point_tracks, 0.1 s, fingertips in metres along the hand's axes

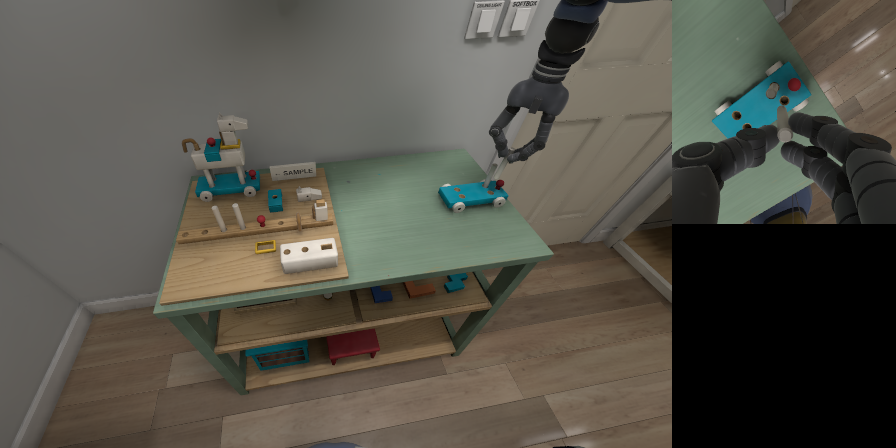R 440 -182 736, 1 68 73, 87 36 -35, 3, tips 0 -15 176, 15 13 179, -15 8 177. Camera 589, 0 -68 -73
0: (532.9, 104.0, 0.648)
1: (505.0, 149.4, 0.740)
2: (514.8, 151.9, 0.732)
3 thumb: (0.000, -0.015, 0.176)
4 index: (0.015, 0.013, 0.179)
5 middle: (-0.015, 0.008, 0.177)

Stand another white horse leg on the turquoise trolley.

0: (531.9, 106.0, 0.652)
1: (504.8, 151.2, 0.743)
2: (513.3, 153.3, 0.736)
3 thumb: (0.000, -0.011, 0.175)
4 index: (0.015, 0.008, 0.177)
